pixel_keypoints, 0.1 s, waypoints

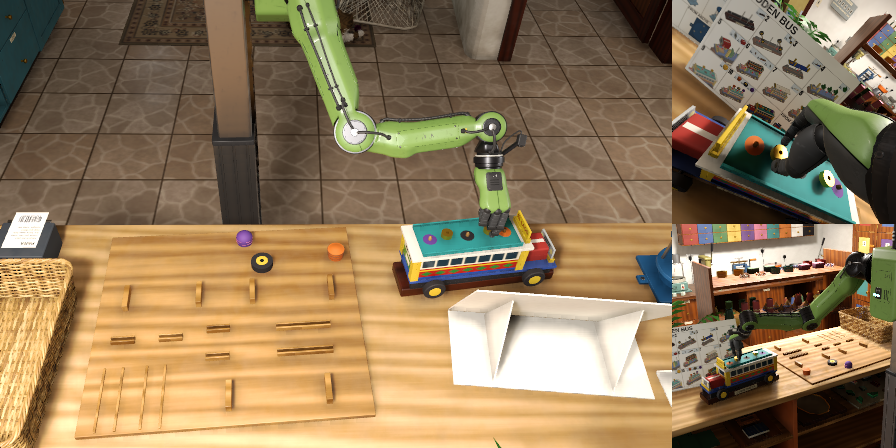R 346 4 1418, -4 71 71, 11 71 -70, 14, tips 15 28 125, 15 68 125, 6 44 70, -10 42 62. Base. Camera 1172, 4 -70 -72

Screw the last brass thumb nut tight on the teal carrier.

R665441499650494498654507501t490501500i510499500m500500500r500500499 B500500500
